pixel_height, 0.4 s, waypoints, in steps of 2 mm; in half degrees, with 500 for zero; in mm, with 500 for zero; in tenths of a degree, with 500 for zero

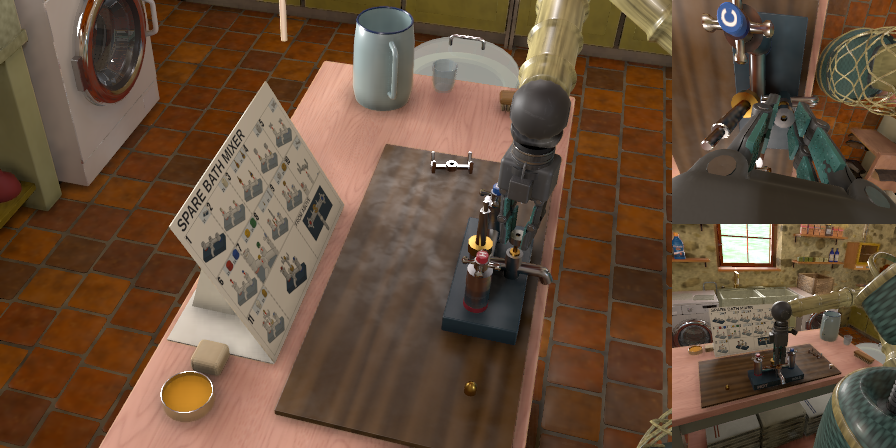R 295 920 1048, 0 100 0, 88 0 -47, 23. Base. Camera 1925, 0 65 76, 100 0 0

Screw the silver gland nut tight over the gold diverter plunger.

R517233497500500501478 B500500500
